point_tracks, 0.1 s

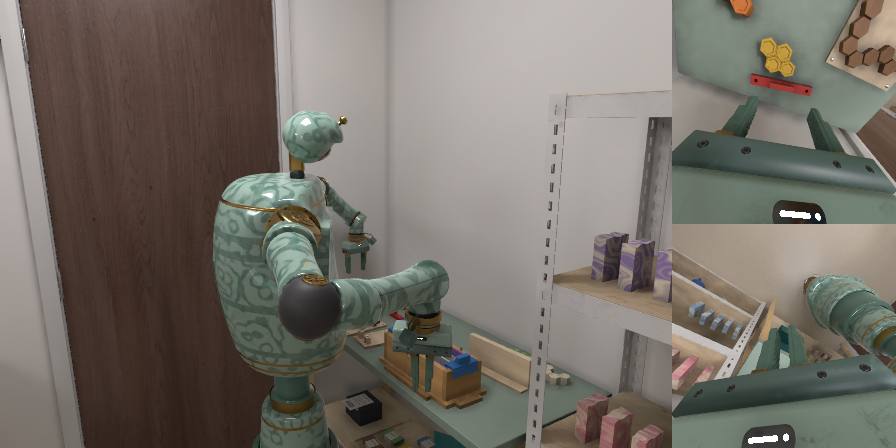R 169 314 970, 2 98 22, -97 -4 25, 13. L 83 187 2058, 1 98 20, -79 13 -60, 70. Base. Camera 747, -2 -98 -21
0: (422.1, 325.7, 0.944)
1: (429.3, 383.5, 0.966)
2: (412.4, 381.5, 0.974)
10: (354.9, 239.8, 2.033)
11: (346.4, 269.8, 2.031)
12: (362.9, 265.9, 2.084)
base: (0.000, 0.000, 0.000)

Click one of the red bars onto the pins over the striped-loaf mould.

0: (422.1, 325.8, 0.944)
1: (429.3, 383.7, 0.966)
2: (412.4, 381.6, 0.974)
10: (355.1, 248.8, 2.041)
11: (346.8, 278.6, 2.039)
12: (363.0, 274.5, 2.092)
